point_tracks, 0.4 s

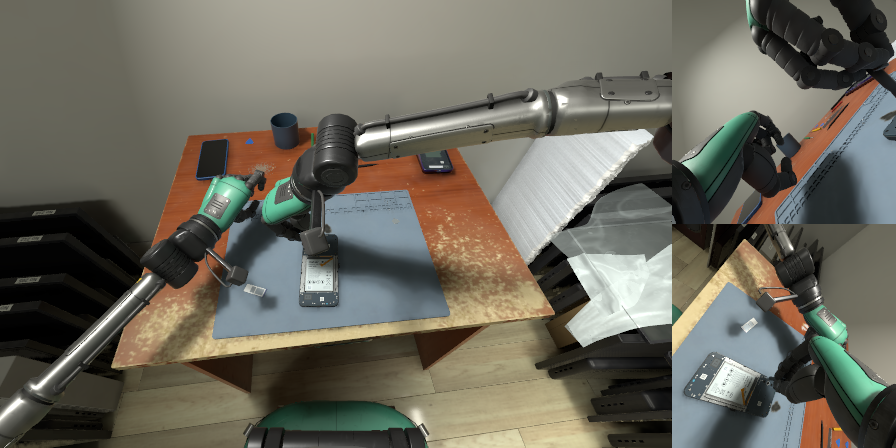R -65 18 502, 20 45 87, -97 -1 22, 0, tips 15 36 125, 21 47 122, 4 52 123, -9 33 67, -19 34 62. L -161 -63 592, 24 -21 95, -37 88 29, 11, tips 17 -29 106, 18 -65 108, 7 -44 74, -10 -40 66, -21 -39 60. Base. Head 0 44. Camera 1257, 0 -60 -80
0: (273.2, 197.7, 0.397)
1: (304.4, 233.3, 0.500)
2: (293.8, 233.1, 0.504)
3: (0.015, 0.036, 0.125)
4: (0.021, 0.047, 0.122)
5: (0.004, 0.052, 0.123)
6: (-0.009, 0.033, 0.067)
7: (-0.019, 0.034, 0.062)
10: (224.1, 200.8, 0.479)
11: (257.0, 199.9, 0.597)
12: (261.2, 186.7, 0.588)
13: (0.017, -0.029, 0.106)
14: (0.018, -0.065, 0.108)
15: (0.007, -0.044, 0.074)
16: (-0.010, -0.040, 0.066)
17: (-0.021, -0.039, 0.060)
base: (0.000, 0.000, 0.000)
head: (0.003, 0.766)

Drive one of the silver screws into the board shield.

0: (270.5, 195.1, 0.401)
1: (303.3, 234.0, 0.499)
2: (293.5, 232.1, 0.506)
3: (0.015, 0.041, 0.123)
4: (0.021, 0.046, 0.121)
5: (0.004, 0.050, 0.122)
6: (-0.009, 0.032, 0.068)
7: (-0.019, 0.033, 0.063)
10: (224.2, 200.8, 0.479)
11: (257.0, 200.0, 0.597)
12: (261.3, 186.6, 0.588)
13: (0.017, -0.028, 0.106)
head: (0.004, 0.766)
